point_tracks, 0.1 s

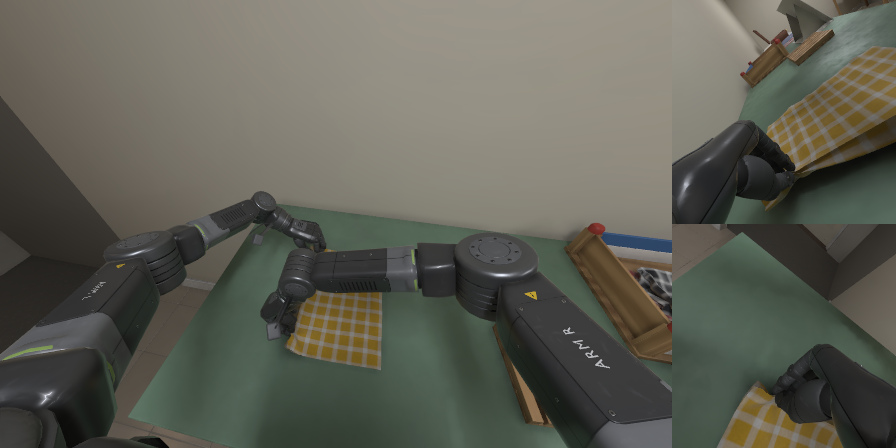R -112 254 595, 27 77 58, -92 4 39, 0, tips 14 45 123, 22 53 126, 4 49 125, -12 47 122, -28 49 109. L -64 98 766, 25 74 63, -96 10 26, 0, tips 13 -40 124, 20 -52 126, 3 -50 126, -12 -47 122, -28 -49 109. Base. Head 12 42. Camera 632, 0 -74 -67
0: (267.5, 298.8, 0.526)
1: (292.4, 328.8, 0.591)
2: (285.3, 327.8, 0.599)
3: (0.014, 0.045, 0.123)
4: (0.022, 0.053, 0.126)
5: (0.004, 0.049, 0.125)
6: (-0.012, 0.047, 0.122)
7: (-0.028, 0.049, 0.109)
10: (301.8, 226.5, 0.691)
11: (311.6, 254.7, 0.769)
12: (317.6, 254.3, 0.764)
13: (0.013, -0.040, 0.124)
14: (0.020, -0.052, 0.126)
15: (0.003, -0.050, 0.126)
16: (-0.012, -0.047, 0.122)
17: (-0.028, -0.049, 0.109)
base: (0.000, 0.000, 0.000)
head: (0.211, 0.732)

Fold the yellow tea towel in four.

0: (261.6, 300.2, 0.535)
1: (287.5, 329.5, 0.600)
2: (280.7, 328.4, 0.608)
3: (0.017, 0.058, 0.118)
4: (0.020, 0.042, 0.122)
5: (0.004, 0.045, 0.123)
10: (296.9, 228.5, 0.700)
11: (307.5, 256.2, 0.778)
12: (313.4, 255.8, 0.773)
13: (0.016, -0.056, 0.118)
14: (0.019, -0.040, 0.122)
15: (0.005, -0.044, 0.122)
